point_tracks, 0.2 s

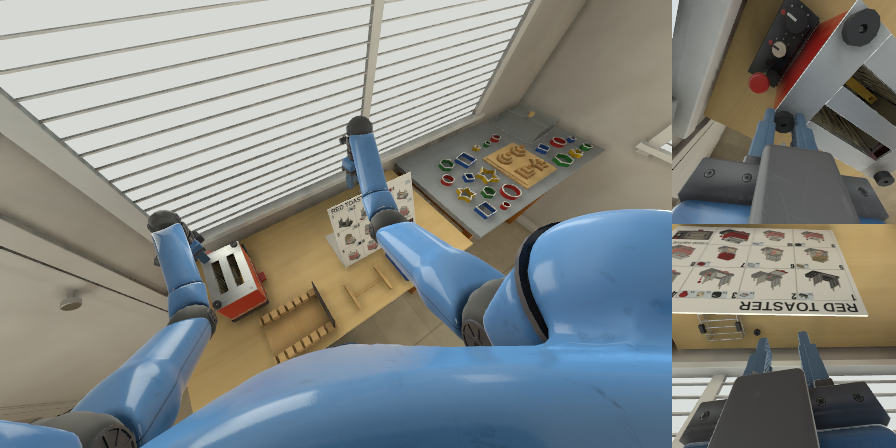R 70 -161 860, 0 56 83, -74 56 -37, 36. L -494 123 827, -1 56 83, 81 48 -32, 24. Base. Camera 952, 0 -56 -83
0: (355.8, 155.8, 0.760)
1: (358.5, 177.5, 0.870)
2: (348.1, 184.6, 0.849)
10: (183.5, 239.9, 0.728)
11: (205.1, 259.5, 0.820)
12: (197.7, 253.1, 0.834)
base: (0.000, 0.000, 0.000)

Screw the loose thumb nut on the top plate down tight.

0: (355.9, 155.7, 0.761)
1: (358.6, 177.5, 0.871)
2: (348.2, 184.5, 0.850)
10: (183.7, 239.6, 0.728)
11: (202.1, 258.1, 0.823)
12: (201.1, 253.7, 0.833)
